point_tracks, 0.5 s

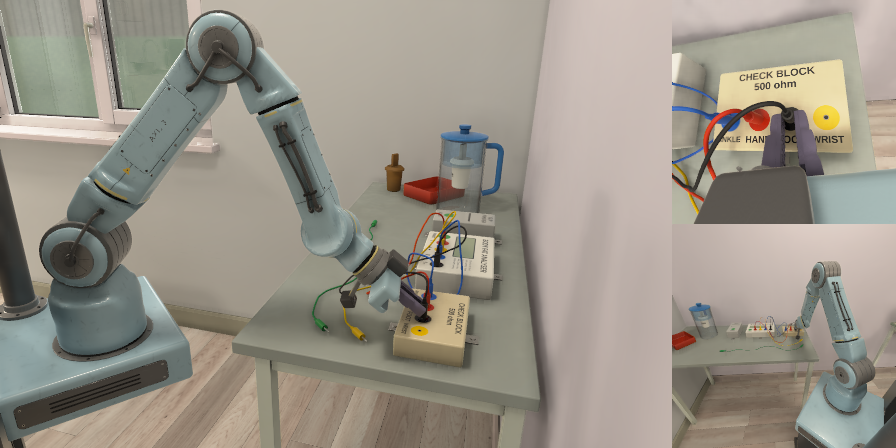R 139 136 847, 76 64 12, -17 36 -92, 11. Base. Camera 1268, 0 -94 -35
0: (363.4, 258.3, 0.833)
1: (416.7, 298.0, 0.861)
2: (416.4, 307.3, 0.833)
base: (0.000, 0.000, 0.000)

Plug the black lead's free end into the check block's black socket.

0: (364.5, 264.2, 0.837)
1: (416.4, 306.1, 0.862)
2: (416.1, 312.4, 0.843)
